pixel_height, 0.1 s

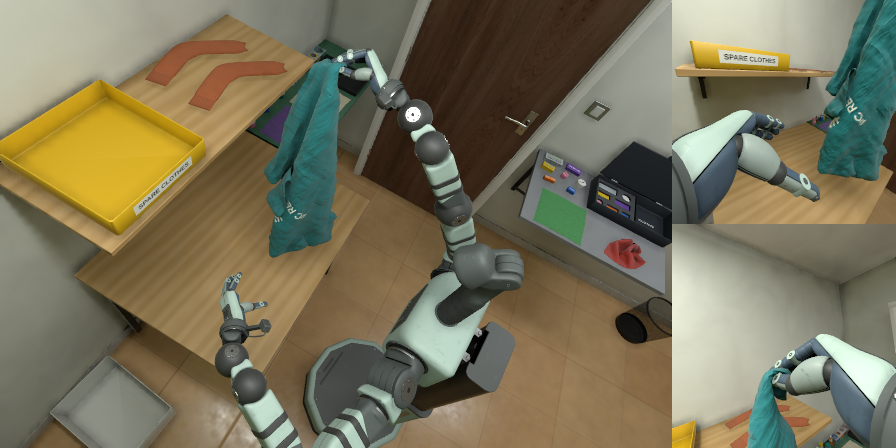R 105 504 716, -93 30 23, 3 -54 84, 0, tips 12 32 105, 18 41 105, 4 40 105, -10 39 102. L -30 945 371, 48 55 68, 74 16 -65, 81, tips 12 10 103, 18 -89 104, 3 -90 105, -11 -90 102. Base. Camera 1429, 17 83 53, 98 -20 0

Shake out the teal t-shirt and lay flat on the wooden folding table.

R337063925t506537479i496479488m500490494r500500500 L250289483t500500500i500501500m500500500r500500500
